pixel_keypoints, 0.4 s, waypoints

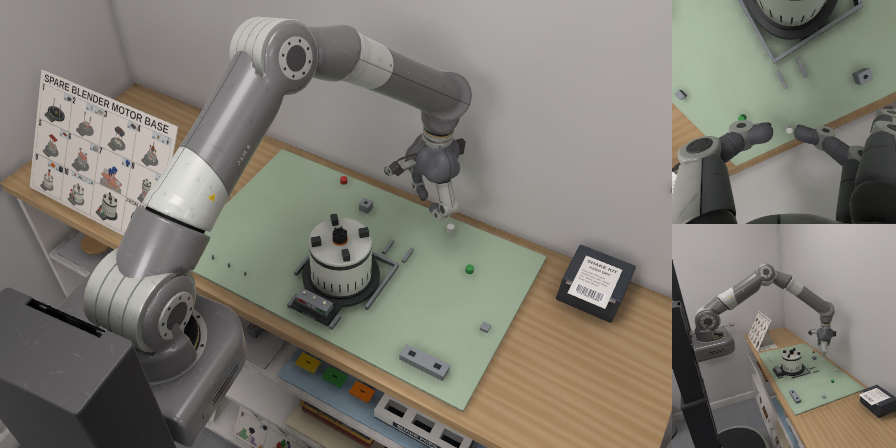R 196 -42 1471, 0 69 72, -42 -65 63, 25, tips 0 -26 158, 30 121 160, 0 23 160, -30 124 158. Base. Camera 1197, -2 -68 -73

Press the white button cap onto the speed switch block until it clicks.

R619434575620497577606486567t500500499i500504496m500500500r500501499 B500500500
